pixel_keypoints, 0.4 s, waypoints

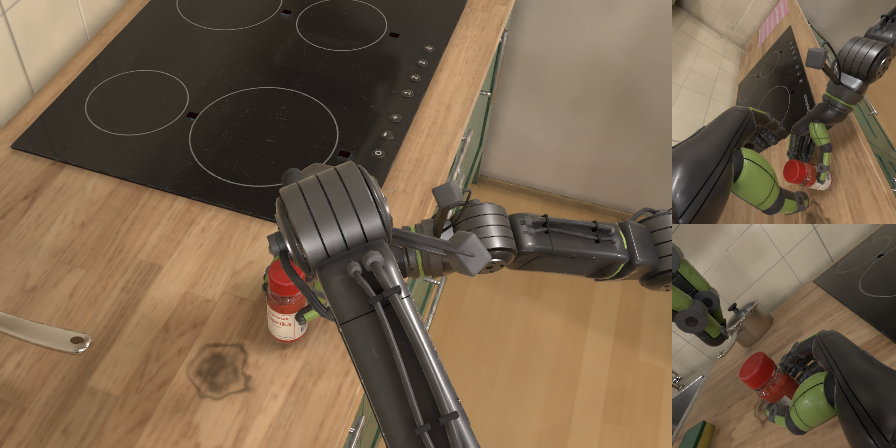R -51 79 835, -71 66 -27, -69 -54 49, 35, tips 14 19 124, 21 69 125, 4 70 125, -12 69 122, -28 88 110. L -9 30 733, -19 57 80, -15 79 -60, 70, tips 16 -4 125, 21 -89 126, 4 -89 125, -12 -90 122, -28 -92 108. Camera 737, 1 -67 -74

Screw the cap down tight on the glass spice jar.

R464443533399563541377532531t501535488i500481494m500489496r500495498l500501500 L598453418525606441541482430t500500500i500500500m500501500r500500500l500500500
